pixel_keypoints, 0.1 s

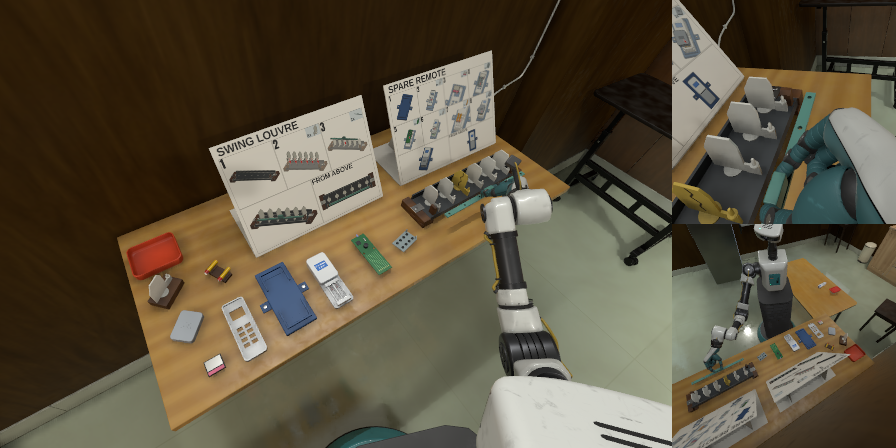R 434 -97 943, -37 -2 93, 85 -41 33, 15, tips 15 25 124, 15 64 125, 6 45 63, -10 43 56, -22 42 51. Base. Camera 768, 1 -61 -79

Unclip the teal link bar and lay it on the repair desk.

R690461517649466517655462512t502519495i503482494m500500500r499499501l500500500 B500500500
